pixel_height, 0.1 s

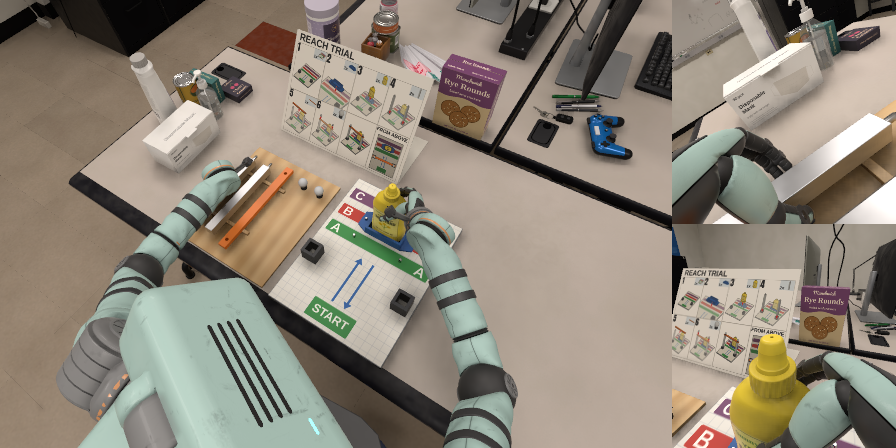R 86 833 559, -58 72 38, 55 -1 84, 70, tips 13 -2 104, 18 80 105, 3 80 106. L -362 943 719, 16 96 24, 83 0 -55, 38, tips 13 -14 104, 17 -65 105, 3 -65 105. Base. Camera 975, -5 85 52, 100 6 0

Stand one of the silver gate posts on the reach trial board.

R391204142500500500499t500500500i501500500m501500500 L226184033500500500494t500496500i500504500m500503500 B500500500
